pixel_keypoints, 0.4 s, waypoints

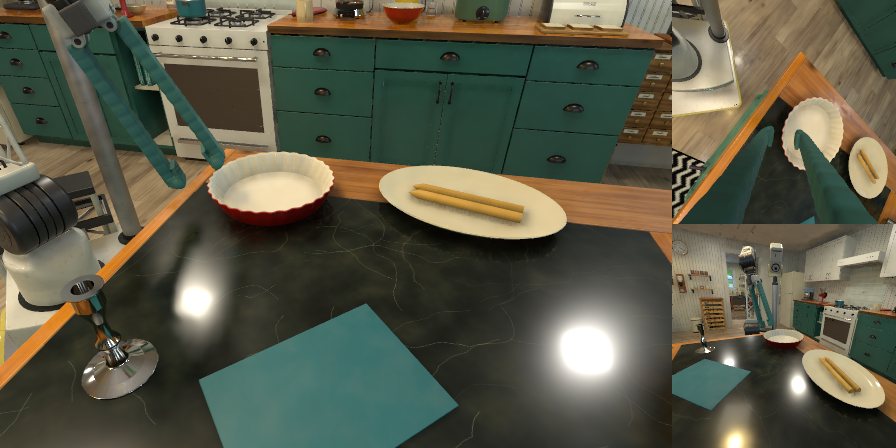R -268 -111 771, 36 70 62, 88 -47 1, 54. Camera 447, 0 -82 -57

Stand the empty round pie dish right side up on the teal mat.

R344380562370460557389446556
